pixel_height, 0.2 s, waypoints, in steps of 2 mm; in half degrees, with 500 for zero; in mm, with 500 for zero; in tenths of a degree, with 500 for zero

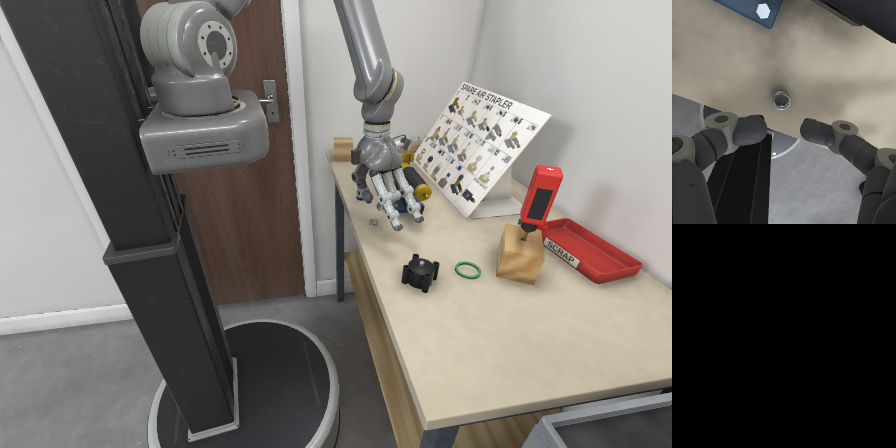R 91 414 726, 2 100 -3, 52 -4 -85, 28, tips 0 -27 158, 30 123 158, 0 25 160, -30 123 159. Base. Camera 1295, -1 54 84, 100 1 0

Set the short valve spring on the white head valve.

R373212428499500500501t500500500i500501499m500500499r500502498 B499500500
